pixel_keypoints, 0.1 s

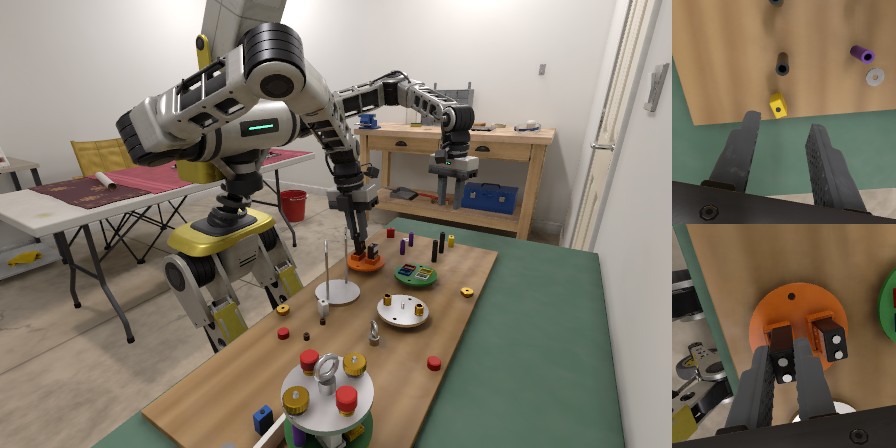R 56 26 843, 18 92 36, 83 5 -55, 16. L 294 -56 896, 3 93 36, -63 -27 73, 35. Base. Camera 424, -2 -93 -36

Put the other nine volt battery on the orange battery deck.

R512445499517514494524515504 B500500500
